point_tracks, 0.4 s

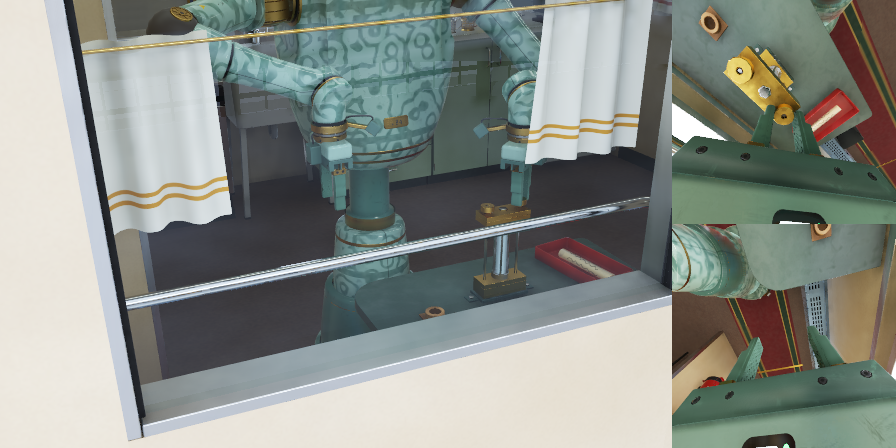R -5 -52 1460, 5 91 40, 34 36 -87, 64. L 370 -55 1505, 4 91 40, 56 -36 75, 26. Base. Camera 778, -4 -92 -40
0: (329.0, 136.9, 1.412)
1: (325.2, 189.2, 1.497)
2: (339.9, 203.3, 1.424)
10: (522.6, 138.3, 1.456)
11: (523.5, 191.8, 1.522)
12: (514.9, 199.5, 1.487)
base: (0.000, 0.000, 0.000)

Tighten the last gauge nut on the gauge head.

0: (328.9, 136.8, 1.413)
1: (325.1, 189.1, 1.497)
2: (339.8, 203.2, 1.424)
10: (522.5, 138.6, 1.456)
11: (523.8, 190.8, 1.529)
12: (513.6, 201.1, 1.482)
